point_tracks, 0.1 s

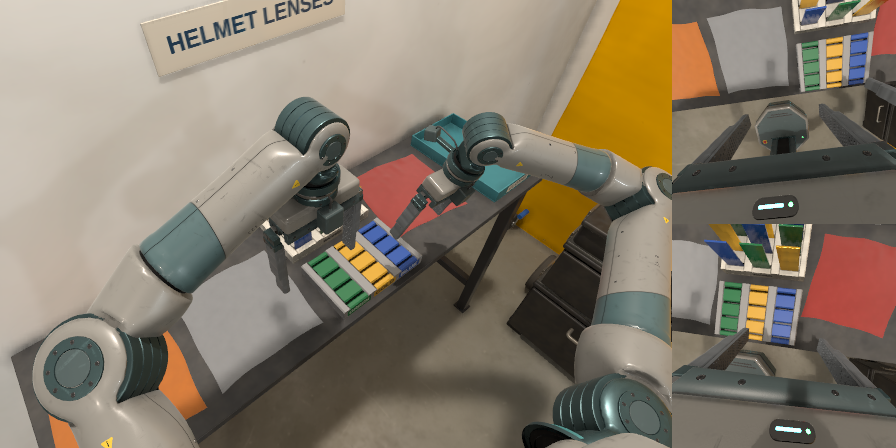R 181 -10 892, -28 51 81, 77 -38 51, 128. L -31 63 677, -1 65 76, 77 -48 42, 128. Base. Camera 829, 1 -65 -76
0: (444.5, 186.6, 0.795)
1: (393.9, 231.9, 0.854)
2: (438.7, 206.4, 0.930)
10: (314.5, 212.2, 0.586)
11: (349.7, 238.7, 0.709)
12: (279.7, 284.5, 0.646)
base: (0.000, 0.000, 0.000)

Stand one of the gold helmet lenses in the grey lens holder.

0: (436.1, 181.7, 0.783)
1: (386.2, 227.4, 0.847)
2: (432.2, 199.5, 0.919)
10: (314.6, 212.1, 0.586)
11: (349.8, 238.6, 0.708)
12: (279.7, 284.4, 0.646)
